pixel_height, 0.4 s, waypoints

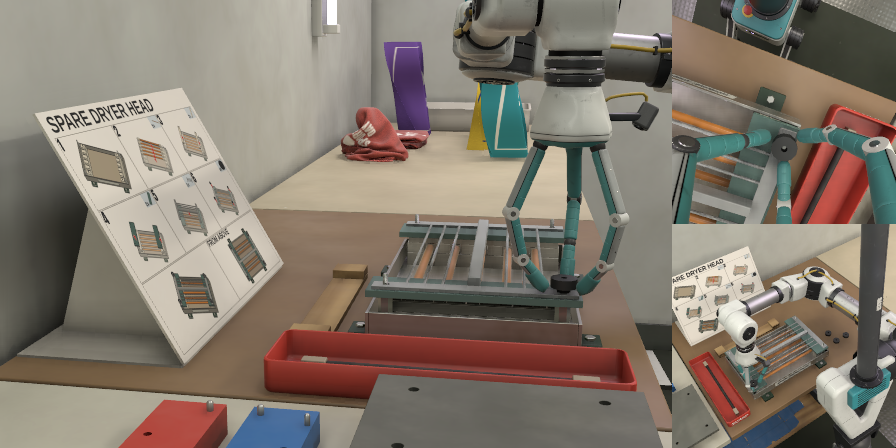R 239 258 913, 0 100 0, -35 0 -94, 33, tips 0 -23 199, 20 11 199, -20 11 200. Camera 325, 0 21 98, 100 0 0

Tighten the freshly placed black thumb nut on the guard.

R564279067500520500476t500507501i491496501m507496500
